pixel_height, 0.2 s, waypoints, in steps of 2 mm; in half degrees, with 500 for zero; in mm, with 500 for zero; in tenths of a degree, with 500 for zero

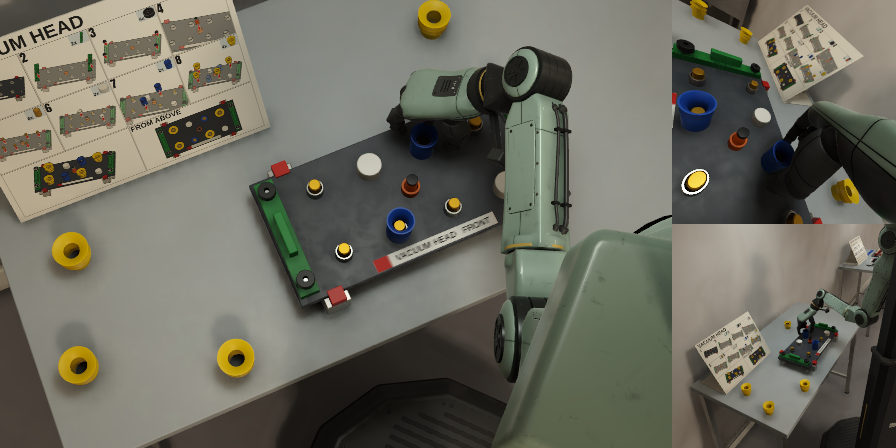R 144 1315 601, 0 100 0, -94 0 34, 36, tips 20 17 149, 20 92 150, 8 52 83, -13 50 73. Base. Camera 2245, 1 94 33, 100 -1 0

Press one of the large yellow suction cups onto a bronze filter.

R432117473500513500513t500490500i500510500m499500505r500499505 B500500500
